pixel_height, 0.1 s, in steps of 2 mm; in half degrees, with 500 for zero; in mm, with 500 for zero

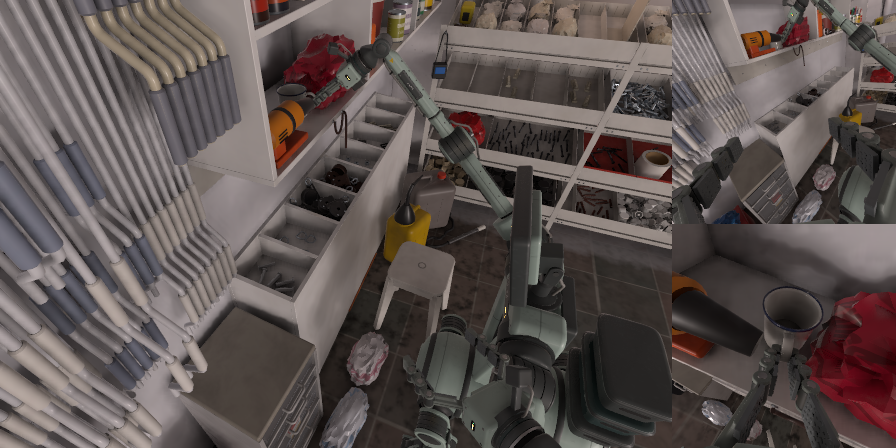R -69 452 1021, -75 65 14, 18 0 98, 12. L 165 578 311, -39 25 89, 92 2 40, 116. Camera 1783, -1 68 73, 100 2 0

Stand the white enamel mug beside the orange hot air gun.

R314101664500500500488 L437345602
